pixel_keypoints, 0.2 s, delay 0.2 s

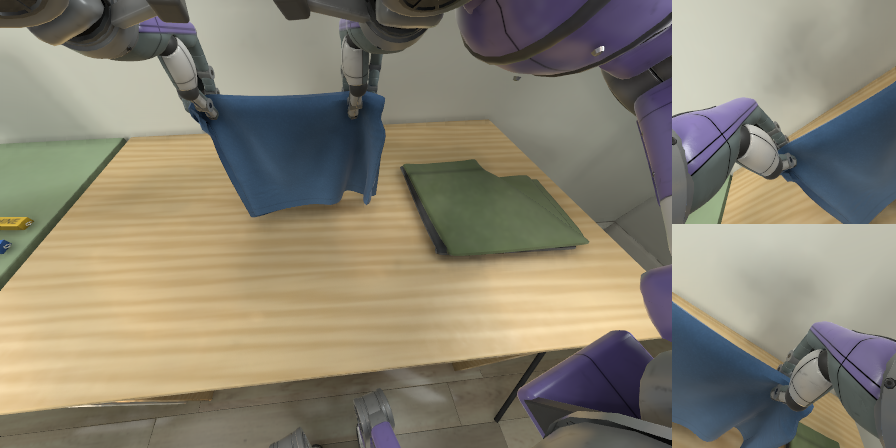R 24 -180 327, -3 38 92, -8 -92 38, 3, tips 16 30 124, 22 48 125, 7 48 126, -12 47 122. L -180 -167 317, -2 38 92, 8 92 -38, 0, tips 19 -40 123, 21 -57 126, 4 -53 125, -13 -49 122. Base. Head -22 52. Camera 379, 0 -62 -79

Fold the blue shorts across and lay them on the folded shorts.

R533102350518280412517265407t503534485i496479489m498489494r500499500 L276104340360287410361274404t501469484i498522489m501510495r500501499
